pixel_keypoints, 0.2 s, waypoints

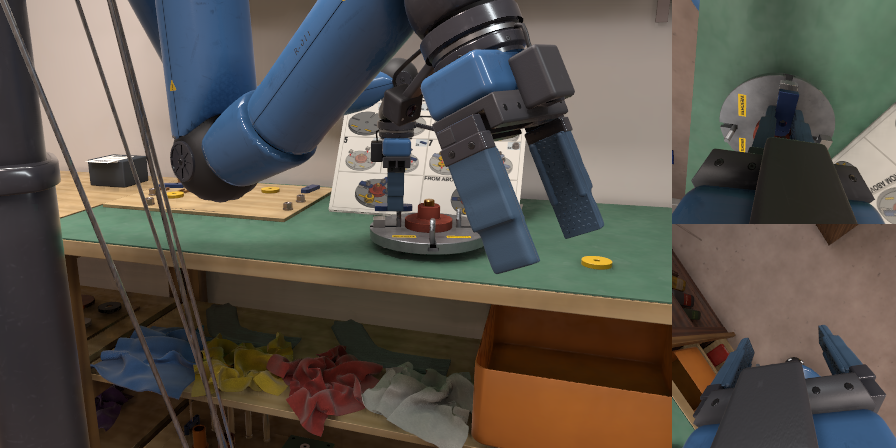R 142 6 409, 34 94 -7, -68 20 -70, 94. L 110 -40 1137, 1 97 26, 7 -26 96, 25. Base. Camera 337, -1 -97 -26

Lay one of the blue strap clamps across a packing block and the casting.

R644266500741487501667540500 L558381503557475492557478513 B500500500
